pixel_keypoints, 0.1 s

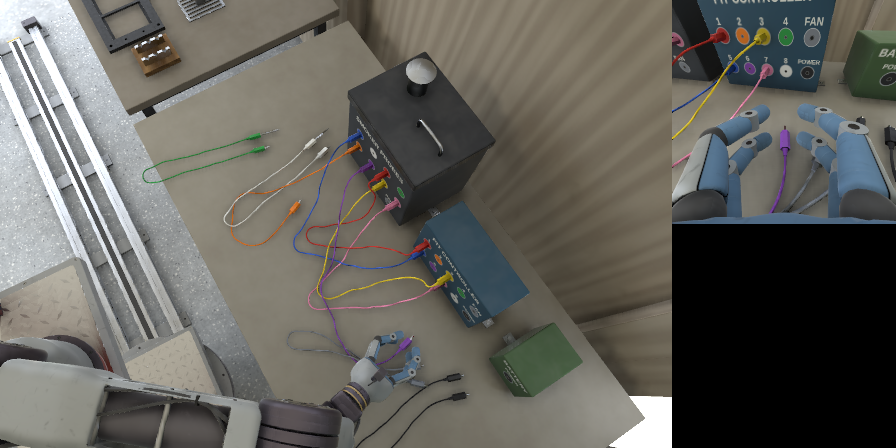R 152 278 1088, 68 -50 53, 69 68 -24, 30, tips 19 -23 147, 18 23 147, -18 23 147, -18 -23 146. Base. Camera 1175, 0 -32 -95

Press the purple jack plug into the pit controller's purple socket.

R532734506557667506575695505t500500500i500500500m500500500r500500500 B500500500
